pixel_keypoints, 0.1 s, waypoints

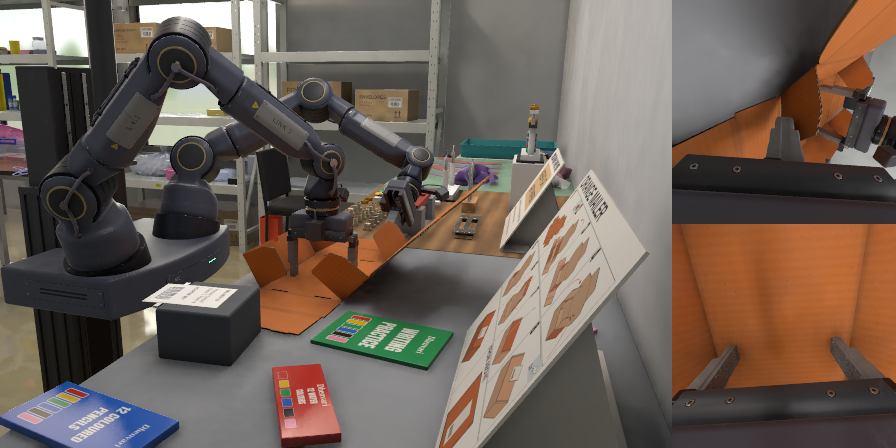R -27 97 1124, -1 97 24, 94 9 -34, 110. L 113 26 1271, -38 76 -52, -29 -64 -71, 0. Base. Camera 1195, 1 -97 -24

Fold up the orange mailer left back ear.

R485487501456570501516582501 L559451478540507477542516478 B500500500
